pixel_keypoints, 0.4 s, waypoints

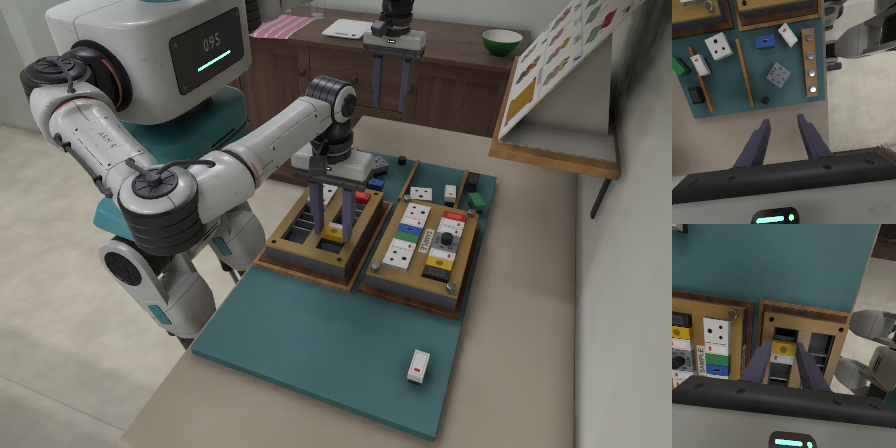R -5 11 875, 1 76 65, -93 -23 29, 44. L 127 -287 1122, 0 76 64, -93 -23 28, 50. Base. Camera 658, 0 -77 -64

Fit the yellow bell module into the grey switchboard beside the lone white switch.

R495434507509518507483508504 L556243500538315500567322500 B500500500
